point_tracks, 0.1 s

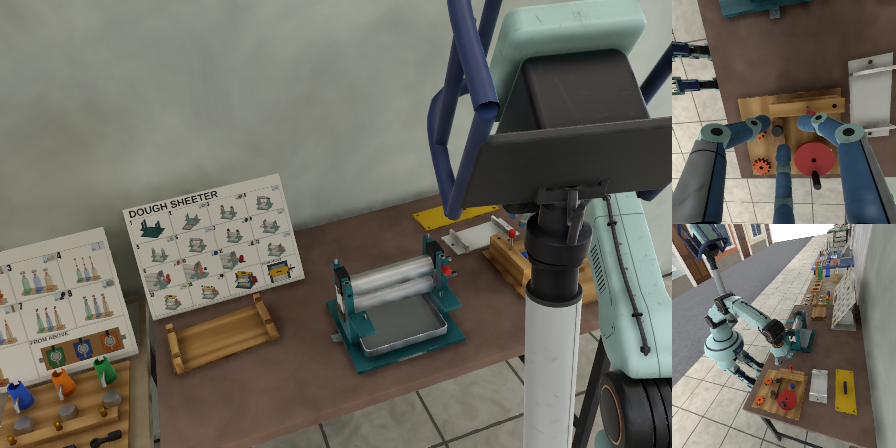R 461 -15 1320, -6 89 45, 33 -41 85, 36, tips 0 -26 147, 23 13 146, -23 13 146. Base. Camera 978, -10 -82 -57
0: (533.7, 171.2, 1.265)
1: (522.3, 221.5, 1.296)
2: (523.1, 212.3, 1.343)
3: (0.000, -0.026, 0.147)
4: (0.023, 0.013, 0.146)
5: (-0.023, 0.013, 0.146)
base: (0.000, 0.000, 0.000)

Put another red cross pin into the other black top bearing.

0: (524.1, 172.0, 1.282)
1: (517.4, 221.0, 1.321)
2: (516.7, 209.8, 1.367)
